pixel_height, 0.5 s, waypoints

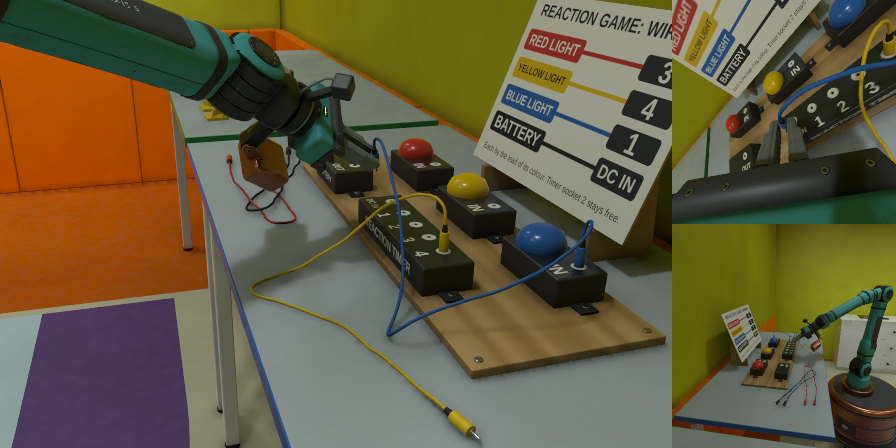R 47 284 921, 72 57 40, 7 51 -86, 10. Camera 418, 0 39 92, 100 -1 0

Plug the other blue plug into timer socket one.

R398180101438489512490
